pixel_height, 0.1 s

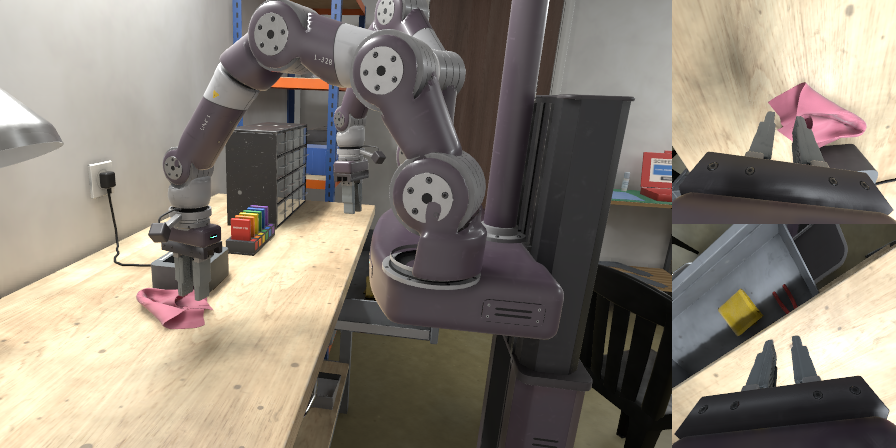R 54 279 1158, 8 100 -5, -53 0 -85, 24. L -241 346 765, -1 100 0, -90 -1 43, 27. Base. Camera 562, 1 27 96, 100 -4 0

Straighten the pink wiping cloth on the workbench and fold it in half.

R352207284 L193306187500506500500 B500500500
